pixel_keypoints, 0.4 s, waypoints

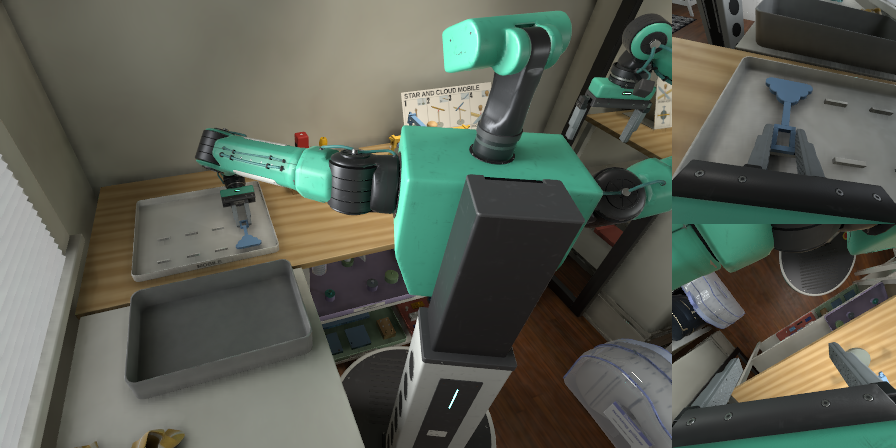R 599 -205 892, -2 75 66, -100 -7 5, 110. L -310 -6 1310, 26 92 -28, -95 19 -26, 27. Base. Camera 890, 2 -75 -66

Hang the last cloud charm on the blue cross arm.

R785288500 L401444493404493496410491491 B500500500
